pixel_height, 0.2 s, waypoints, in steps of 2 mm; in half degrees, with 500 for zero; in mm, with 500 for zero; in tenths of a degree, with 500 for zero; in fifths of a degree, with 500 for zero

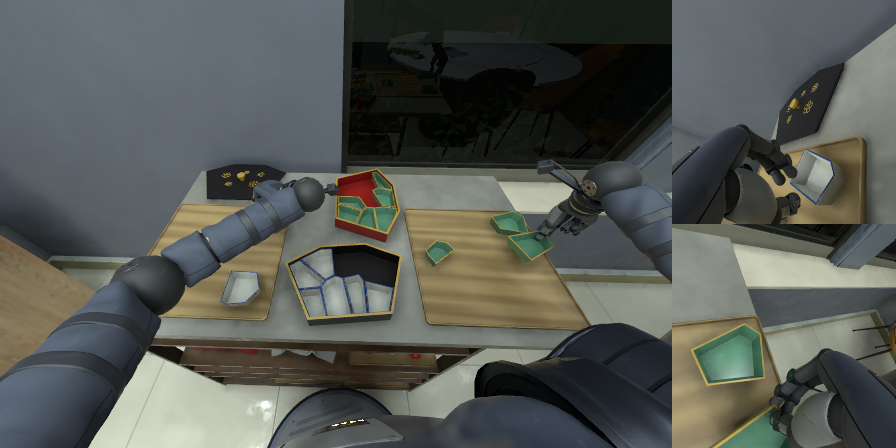R 537 496 394, -18 97 -14, 78 23 58, 0, tips 15 39 124, 24 53 125, 7 52 125, -10 43 56, -22 42 51. L -190 494 483, -45 89 4, 52 30 -80, 14, tips 15 -33 124, 24 -61 125, 6 -62 125, -10 -40 66, -21 -39 60. Base. Head -16 49. Camera 1371, 0 75 66, 100 0 0

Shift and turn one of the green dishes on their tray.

R541234438500500500501t500513495i499495498m499494497r500500500l500500500 L271208439501481502501t500500500i500500500m500500500r500500499l500500499 B500500500
